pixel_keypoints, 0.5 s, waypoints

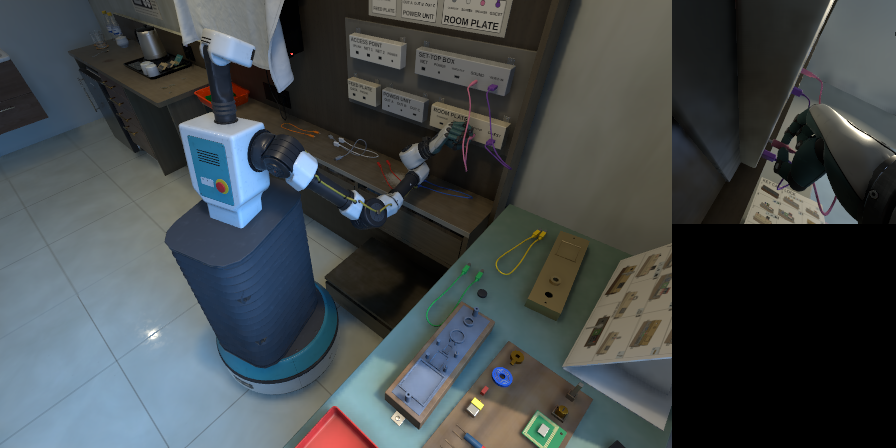R 449 -282 1195, 90 26 -36, -5 -74 -67, 0, tips 17 35 106, 19 54 108, 6 45 62, -10 43 56, -22 42 51. Base. Camera 1643, -7 -73 -68

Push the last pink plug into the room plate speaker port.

R601360506637373506638365506t503519489i505481486m500499501r500500501l500500500 B500501500
